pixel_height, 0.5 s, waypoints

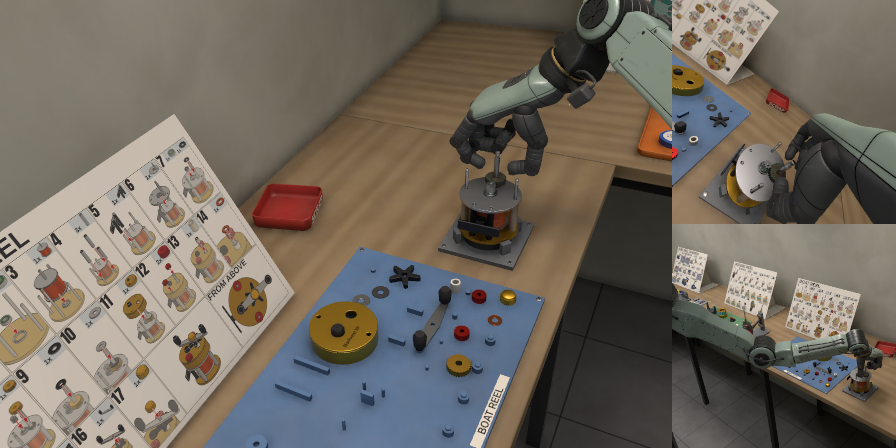R 198 530 822, 0 100 -1, -88 0 47, 18, tips 22 31 129, 23 83 131, 8 52 89, -13 48 79. Base. Camera 635, -5 60 80, 100 8 0

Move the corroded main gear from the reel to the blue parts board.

R495177091501500500501t500499500i500500500m500500500r500500500 B500500500
